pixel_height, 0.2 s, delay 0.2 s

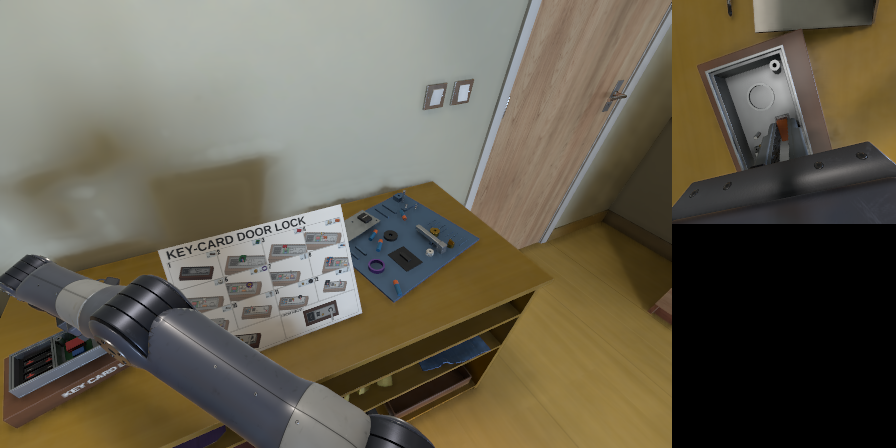R -512 663 413, 18 98 13, 62 0 -79, 14. Base. Camera 734, 0 64 77, 100 0 0

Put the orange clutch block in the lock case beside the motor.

R115330070500500501515 B500500500
